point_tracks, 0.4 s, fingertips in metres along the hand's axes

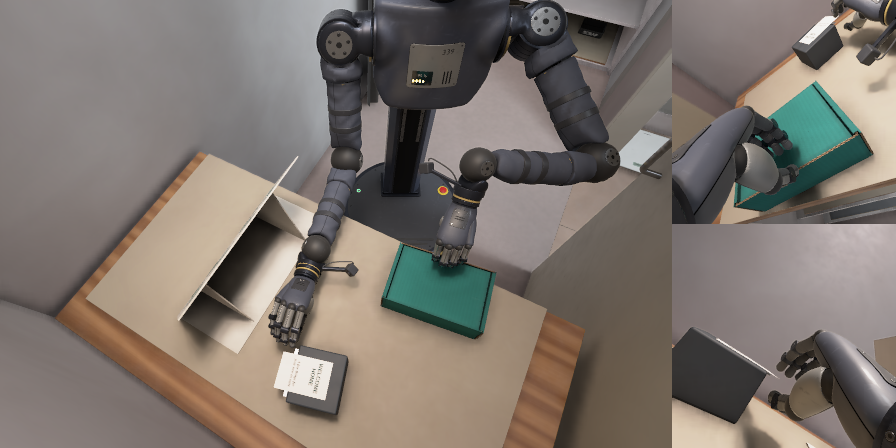R -96 258 860, -21 98 4, -19 0 -98, 27, tips 15 26 124, 21 68 125, 4 67 125, -12 69 122, -28 71 109. L 246 67 900, 0 60 80, 37 -75 56, 21, tips 15 -29 124, 21 -65 126, 4 -65 125, -12 -66 122, -28 -67 109. Base. Camera 1782, -7 -46 -89
0: (303.5, 285.5, 0.855)
1: (295.5, 334.1, 0.883)
2: (289.4, 340.2, 0.837)
3 thumb: (0.015, 0.026, 0.124)
4 index: (0.021, 0.068, 0.125)
5 middle: (0.004, 0.067, 0.125)
6 ring: (-0.012, 0.069, 0.122)
7 little: (-0.028, 0.071, 0.109)
10: (451.2, 220.5, 0.804)
11: (440.9, 244.5, 0.912)
12: (437.2, 258.0, 0.889)
13 thumb: (0.015, -0.029, 0.124)
14 index: (0.021, -0.065, 0.126)
15 middle: (0.004, -0.065, 0.125)
16 ring: (-0.012, -0.066, 0.122)
17 little: (-0.028, -0.067, 0.109)
base: (0.000, 0.000, 0.000)

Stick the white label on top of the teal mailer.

0: (298.7, 300.7, 0.840)
1: (290.5, 349.8, 0.867)
2: (284.0, 356.8, 0.821)
6 ring: (-0.013, 0.069, 0.122)
10: (451.2, 220.6, 0.805)
11: (440.8, 244.6, 0.912)
12: (437.1, 258.1, 0.889)
15 middle: (0.004, -0.065, 0.126)
